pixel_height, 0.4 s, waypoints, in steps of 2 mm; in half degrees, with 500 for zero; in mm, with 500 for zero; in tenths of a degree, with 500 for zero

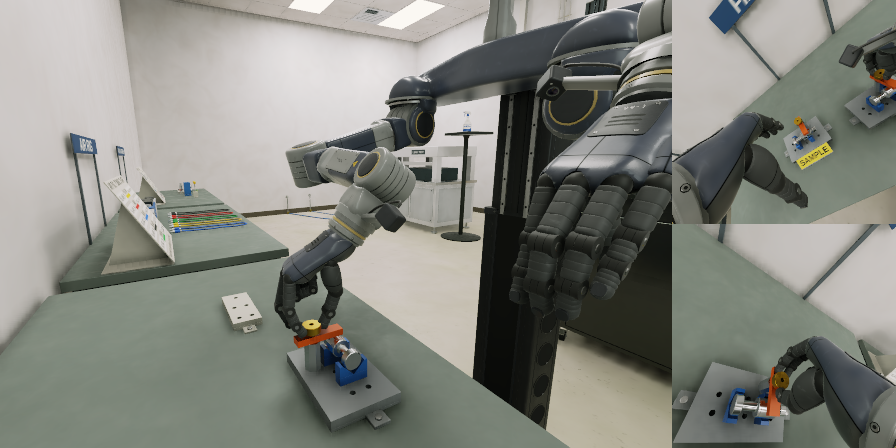R -40 240 440, -1 100 0, -98 -1 -20, 18, tips 9 29 123, 25 61 125, 6 63 126, -10 41 57, -21 41 52. L 192 100 254, 0 100 0, 89 0 46, 96, tips 15 12 123, 21 -106 124, 4 -106 125, -13 -107 122, -28 -104 102. Base. Camera 1178, 0 21 98, 100 2 0

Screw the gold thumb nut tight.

R310323469500537500484t517530488i497487495m499484492r500502499l500500500 L572275539 B500500500
